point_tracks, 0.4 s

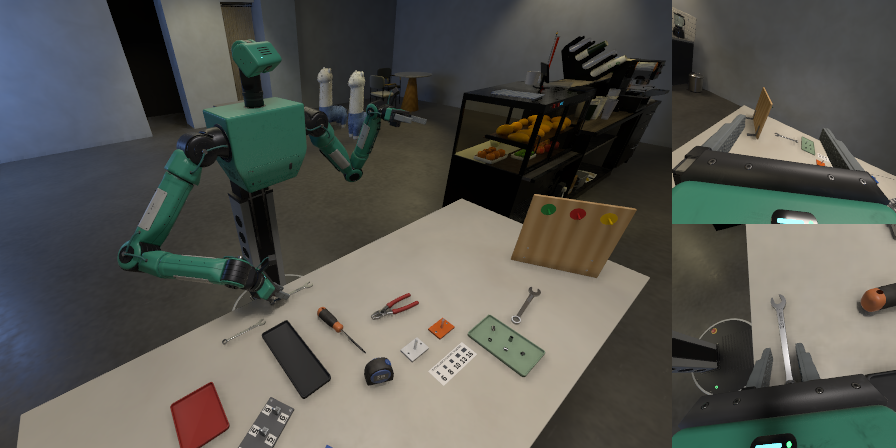R -182 233 1049, 53 43 73, 59 43 -68, 34. L 326 -418 1249, 70 43 -57, -68 20 -70, 110. Base. Camera 785, -2 -84 -54
0: (256.6, 281.1, 0.961)
1: (277.9, 286.9, 1.067)
2: (285.5, 296.2, 1.030)
10: (391.6, 113.2, 1.317)
11: (407.1, 119.3, 1.203)
12: (423.2, 120.6, 1.294)
base: (0.000, 0.000, 0.000)

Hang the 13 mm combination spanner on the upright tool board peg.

0: (258.2, 283.3, 0.969)
1: (279.3, 288.9, 1.075)
2: (286.8, 298.2, 1.038)
10: (391.5, 113.2, 1.317)
11: (407.1, 119.3, 1.203)
12: (423.1, 120.5, 1.294)
base: (0.000, 0.000, 0.001)
